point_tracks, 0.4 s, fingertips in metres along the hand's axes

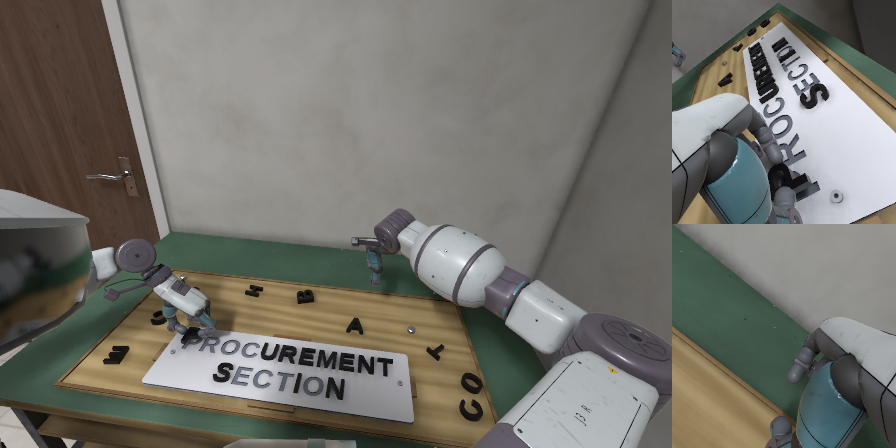R 113 158 951, -5 89 46, -2 -46 89, 26, tips 24 26 134, 25 91 135, 9 54 93. L -379 292 812, -4 88 46, -100 -8 6, 18, tips 24 -31 134, 26 -84 136, 9 -56 79. Base. Camera 689, 5 -89 -46
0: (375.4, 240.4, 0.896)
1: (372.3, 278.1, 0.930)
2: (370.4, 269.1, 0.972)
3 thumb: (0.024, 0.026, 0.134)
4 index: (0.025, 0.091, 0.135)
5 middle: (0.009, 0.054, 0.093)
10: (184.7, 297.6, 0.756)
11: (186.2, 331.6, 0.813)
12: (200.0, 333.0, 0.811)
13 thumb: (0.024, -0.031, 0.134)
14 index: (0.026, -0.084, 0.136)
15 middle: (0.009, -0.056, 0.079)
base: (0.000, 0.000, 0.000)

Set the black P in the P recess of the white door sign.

0: (375.6, 240.5, 0.897)
1: (372.5, 278.2, 0.930)
2: (370.5, 269.2, 0.972)
3 thumb: (0.024, 0.025, 0.134)
10: (184.9, 301.1, 0.761)
11: (188.7, 335.4, 0.816)
12: (196.7, 336.4, 0.814)
13 thumb: (0.024, -0.034, 0.133)
14 index: (0.026, -0.081, 0.135)
